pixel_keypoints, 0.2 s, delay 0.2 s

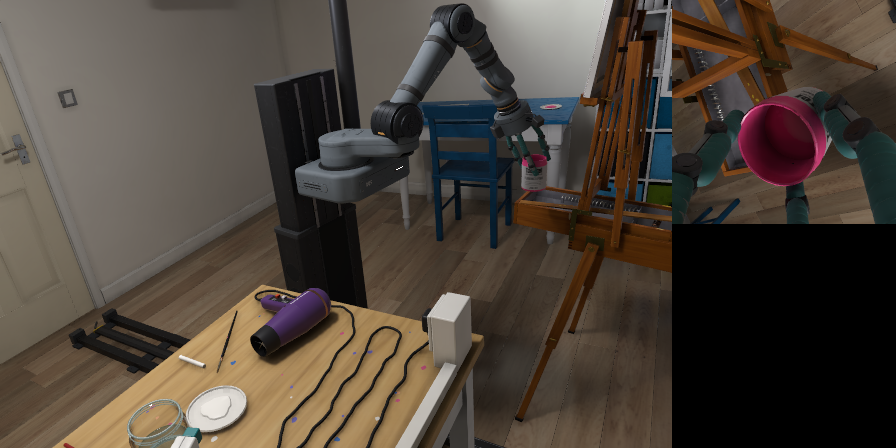R 609 -183 1515, 52 76 40, -28 59 -75, 72. Base. Camera 673, -13 -91 -40

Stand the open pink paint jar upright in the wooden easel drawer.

R684368555694403555697422560 B500500500
